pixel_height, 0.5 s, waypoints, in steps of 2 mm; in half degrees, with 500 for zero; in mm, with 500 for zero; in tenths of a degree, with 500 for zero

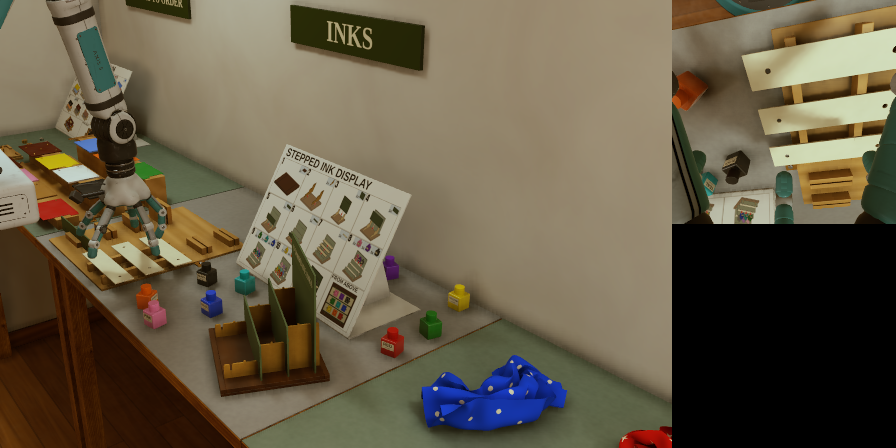R -441 653 1482, 4 100 1, 43 -3 90, 158, tips 0 -118 127, 110 -36 130, 53 73 146, -33 46 147, -85 -28 146. Base. Camera 1617, 0 38 92, 100 0 0

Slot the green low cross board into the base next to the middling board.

R077222473500486501500t500500499i502499498m500500500r500500500l500500500 B500500500
